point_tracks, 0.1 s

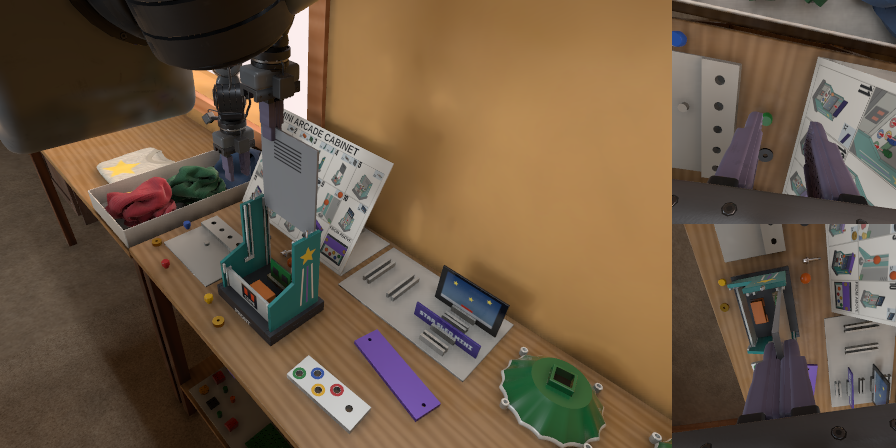R -119 -172 787, -6 80 60, 71 -39 59, 4. L -265 -138 1133, -5 80 60, 71 -39 58, 38. Base. Camera 728, 6 -80 -60
0: (269.1, 65.0, 0.714)
1: (265.9, 132.3, 0.779)
2: (276.2, 129.0, 0.794)
10: (232.2, 130.2, 1.061)
11: (245.4, 168.3, 1.149)
12: (227.2, 175.2, 1.116)
base: (0.000, 0.000, 0.000)

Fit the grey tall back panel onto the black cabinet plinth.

0: (269.2, 79.2, 0.729)
1: (267.5, 144.1, 0.794)
2: (275.9, 141.2, 0.806)
10: (232.2, 130.1, 1.061)
11: (245.5, 168.2, 1.149)
12: (227.2, 175.1, 1.116)
